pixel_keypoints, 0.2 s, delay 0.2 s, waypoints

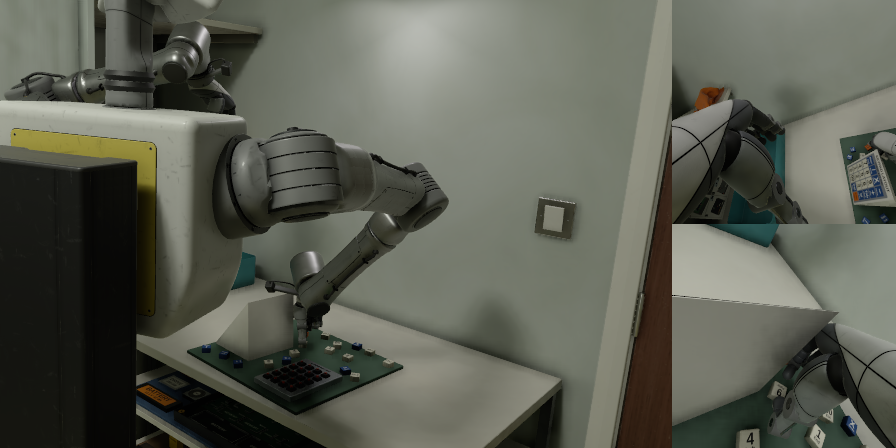R -79 282 1535, -6 98 21, 9 -20 98, 13, tips 16 30 122, 18 72 124, 7 47 80, -11 43 71. L -261 -181 1408, -7 98 20, -32 17 -93, 104, tips 9 10 133, 25 -112 135, 6 -113 135, -11 -113 131. Base. Camera 621, 7 -98 -20

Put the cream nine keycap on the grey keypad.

R469605501466677503468671498t501505500i501495500m500500501r500500501 L385297500369380500396376500 B500500500
